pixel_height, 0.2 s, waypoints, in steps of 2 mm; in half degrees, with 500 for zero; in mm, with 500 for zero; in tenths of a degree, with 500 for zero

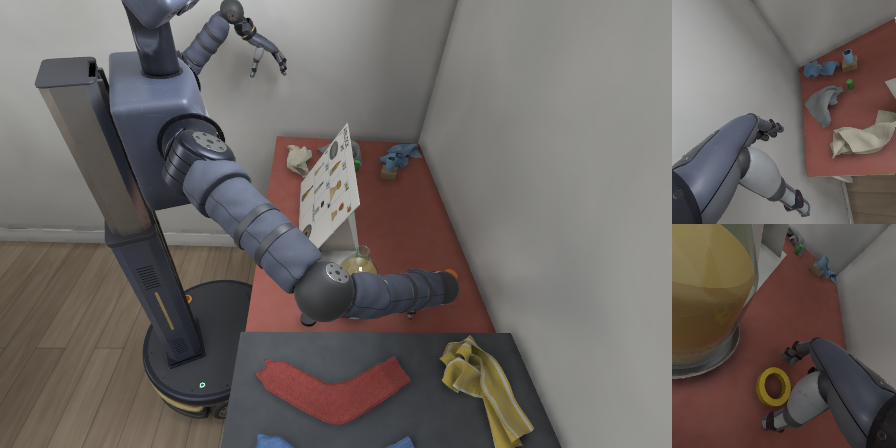R 264 782 546, 0 100 0, 4 0 100, 83, tips 15 -2 125, 24 95 126, 6 96 125, -10 40 66, -21 39 60. L -206 491 1298, 0 100 0, -90 0 -43, 96, tips 15 12 123, 21 -106 124, 4 -106 125, -13 -107 122, -28 -104 102. Base. Camera 1572, 6 69 72, 100 -8 0

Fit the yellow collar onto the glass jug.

R407300389500500500501t500500500i500500500m500500500r500500500l500500500 L267072540 B500500500
